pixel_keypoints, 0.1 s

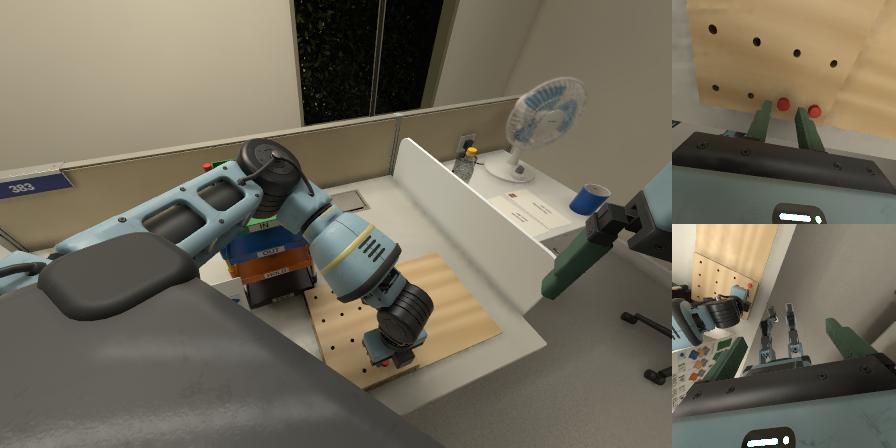R 251 77 213, 0 72 69, 84 37 -38, 110. L 111 289 563, 0 71 71, 94 -25 25, 34. Base. Head 32 44. Camera 658, 0 -72 -69

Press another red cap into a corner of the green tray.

R915470499 L559664499560690500538704500
